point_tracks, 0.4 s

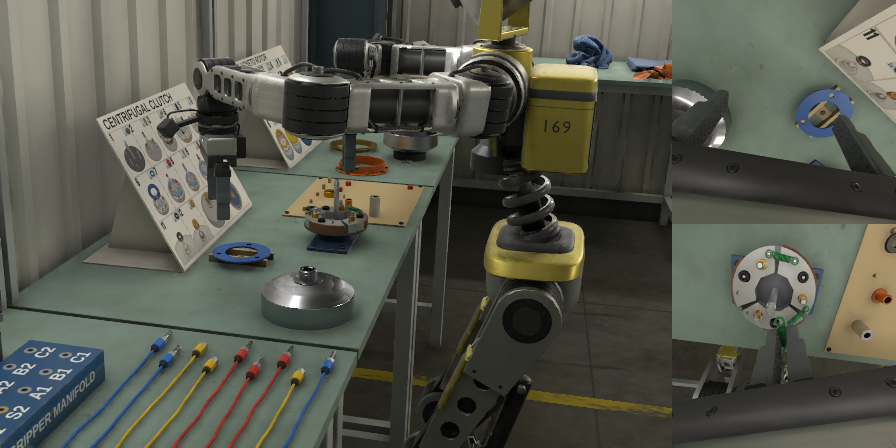R 24 -115 1700, -2 95 31, -16 -31 94, 8. L -197 -37 1474, -3 95 30, -25 -30 92, 110. Base. Camera 560, 3 -95 -31
0: (349.2, 101.6, 1.663)
1: (348.6, 165.0, 1.687)
2: (346.2, 161.6, 1.713)
10: (216.5, 130.7, 1.438)
11: (212.7, 190.8, 1.534)
12: (222.9, 212.4, 1.415)
base: (0.000, 0.000, 0.000)

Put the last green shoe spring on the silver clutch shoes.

0: (343.2, 136.1, 1.622)
1: (342.4, 200.1, 1.650)
2: (340.1, 197.1, 1.668)
10: (216.4, 130.8, 1.438)
11: (212.7, 190.8, 1.534)
12: (222.9, 212.5, 1.415)
